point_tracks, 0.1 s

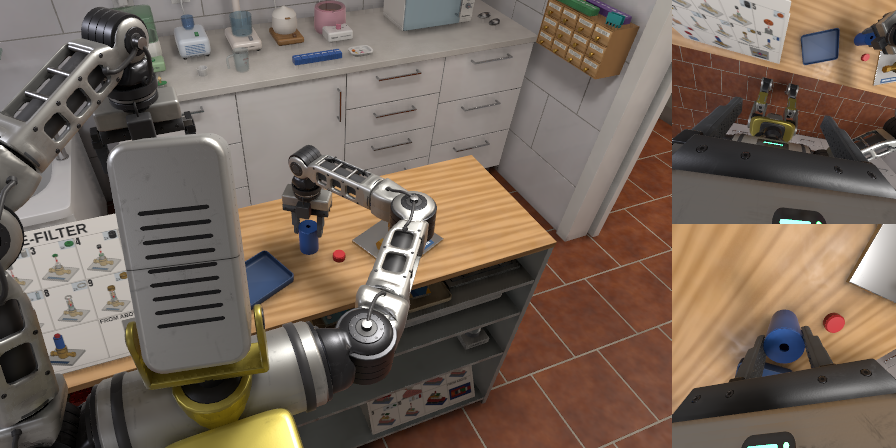R -69 14 1248, -1 73 69, 97 16 -16, 48. L -277 -83 768, -1 73 69, 94 -23 26, 110. Base. Camera 931, 1 -73 -68
0: (306.1, 191.9, 1.166)
1: (294.4, 226.5, 1.254)
2: (320.8, 231.0, 1.243)
10: (134.0, 98.8, 0.685)
11: (197.5, 160.5, 0.784)
12: (110.3, 177.9, 0.751)
base: (0.000, 0.000, 0.000)

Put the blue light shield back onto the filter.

0: (306.0, 188.8, 1.160)
1: (294.8, 224.0, 1.247)
2: (320.2, 228.3, 1.237)
10: (134.0, 98.8, 0.685)
11: (197.5, 160.5, 0.784)
12: (110.3, 177.8, 0.751)
